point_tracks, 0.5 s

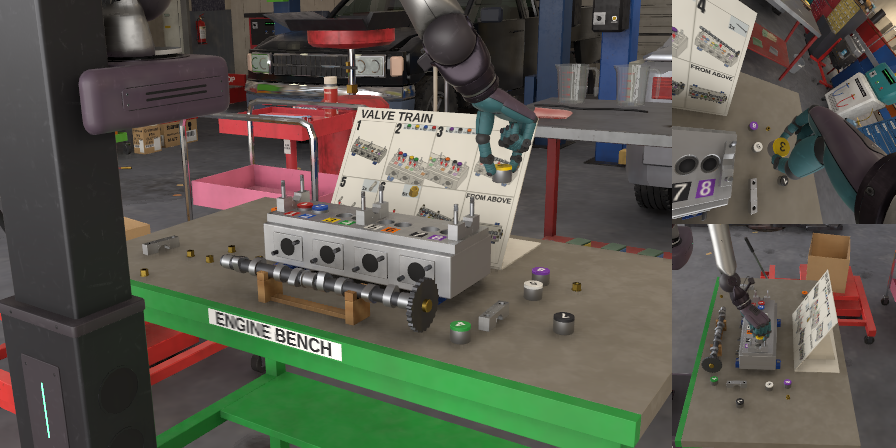R 267 -94 1296, 3 96 27, 89 -15 43, 15, tips 15 26 124, 15 67 125, 7 45 62, -10 42 56, -22 42 51. Base. Camera 499, -3 -96 -27
0: (502.8, 89.8, 1.263)
1: (492.4, 166.2, 1.288)
2: (509.7, 163.6, 1.303)
3: (0.015, 0.026, 0.124)
4: (0.015, 0.067, 0.125)
5: (0.007, 0.045, 0.062)
6: (-0.010, 0.042, 0.056)
7: (-0.022, 0.042, 0.051)
base: (0.000, 0.000, 0.000)

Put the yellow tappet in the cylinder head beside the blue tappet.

0: (410.3, 79.6, 1.352)
1: (406.1, 150.9, 1.378)
2: (414.2, 149.3, 1.391)
3: (0.016, 0.035, 0.122)
4: (0.016, 0.058, 0.123)
6: (-0.011, 0.042, 0.056)
